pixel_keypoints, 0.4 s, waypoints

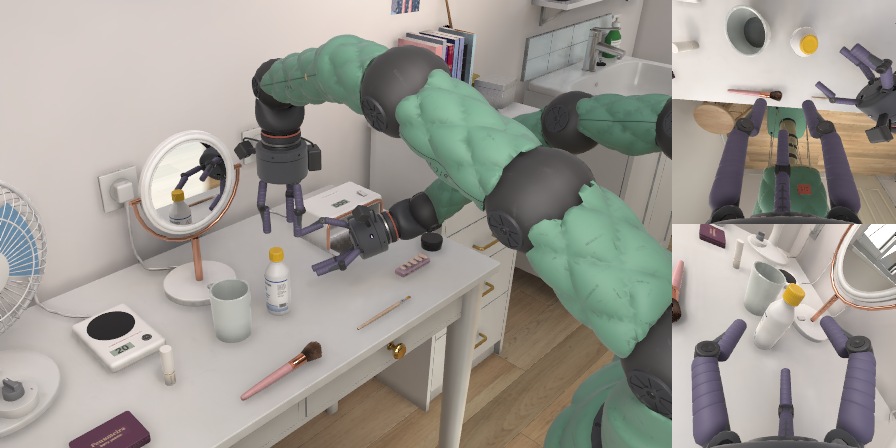R -48 65 1294, -93 37 -10, -36 -93 -7, 90. L -87 0 1144, 0 88 48, 24 -46 85, 48. Camera 787, 0 -87 -48

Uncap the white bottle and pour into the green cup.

R529532505480599503463518507 L453407539467489534444512542
